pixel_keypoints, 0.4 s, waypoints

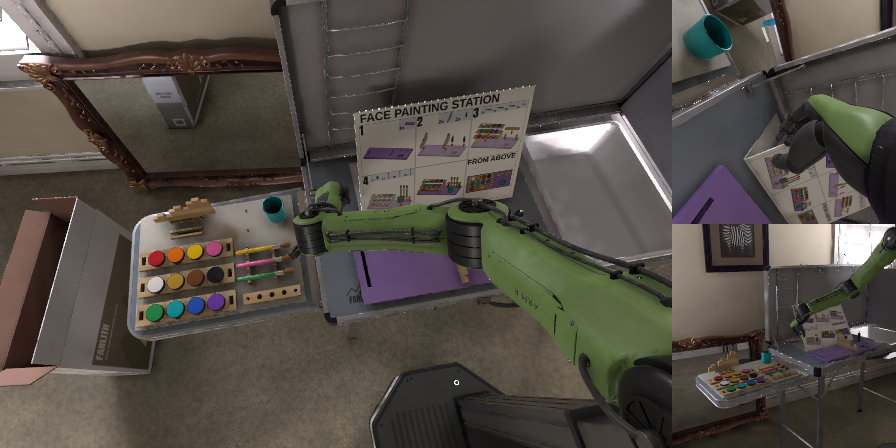R 24 -37 879, 57 15 81, -31 -87 38, 20, tips 15 29 124, 24 64 125, 7 64 125, -10 41 66. Base. Camera 1691, -2 -41 -91

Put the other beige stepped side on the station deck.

R479460500512488499505463502t500500500i500500500m500500500r500500500 B630498478
